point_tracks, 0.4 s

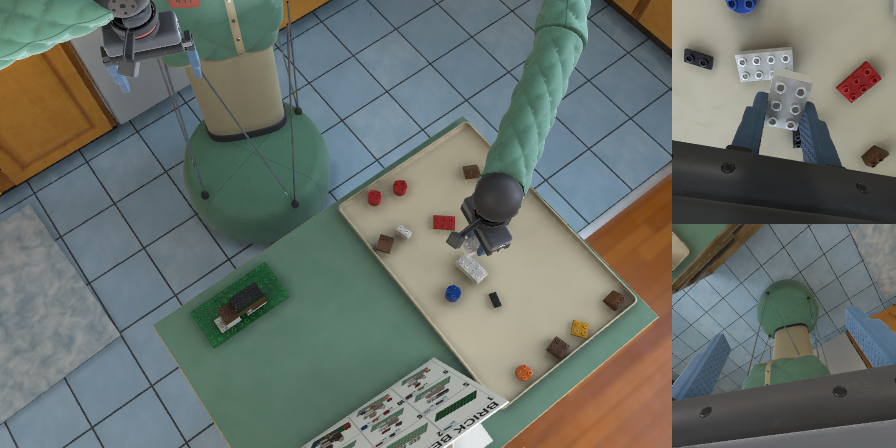R -291 -244 1084, 3 41 91, -97 22 -7, 110. L 290 37 1336, 3 40 91, -40 -83 38, 31. Camera 1335, -3 -40 -91
0: (137.6, 26.4, 0.975)
1: (198.2, 67.9, 1.089)
2: (120.5, 83.6, 1.080)
10: (487.5, 216.9, 1.226)
11: (470.9, 230.7, 1.346)
12: (482.8, 251.6, 1.326)

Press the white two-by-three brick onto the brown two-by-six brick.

10: (437.0, 227.4, 1.209)
11: (427.4, 246.9, 1.323)
12: (432.5, 255.6, 1.315)
